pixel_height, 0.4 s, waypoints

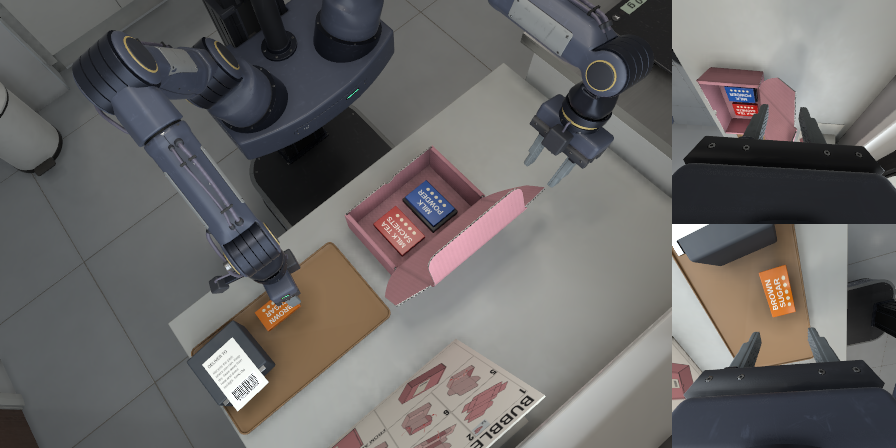R -232 943 249, 0 100 0, -48 0 88, 67. L 242 833 407, -24 95 -20, 61 0 -79, 44. Base. Camera 1051, -13 92 36, 99 14 0

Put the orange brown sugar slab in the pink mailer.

R270303073499480500500 L542168218
